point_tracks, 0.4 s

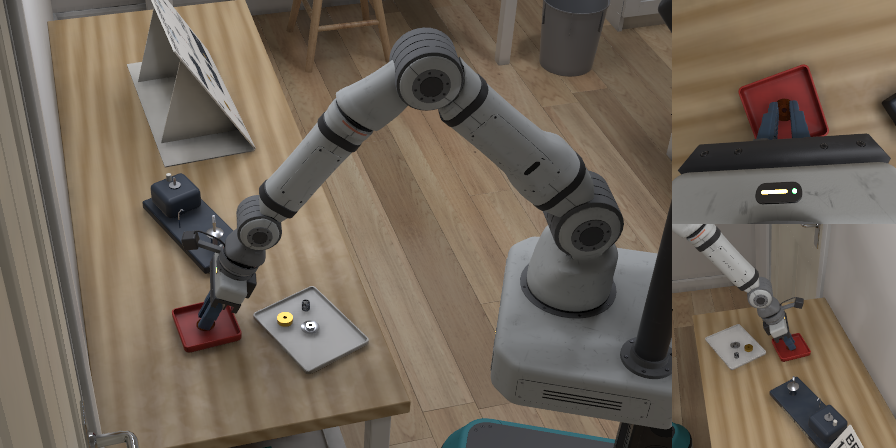R -221 160 1910, -44 72 53, -10 -63 77, 15. Camera 1356, 1 -78 -63
0: (232.8, 267.0, 1.847)
1: (205.3, 323.6, 1.897)
2: (205.1, 309.6, 1.924)

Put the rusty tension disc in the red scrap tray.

0: (233.1, 266.6, 1.846)
1: (205.7, 325.3, 1.893)
2: (205.5, 307.2, 1.927)
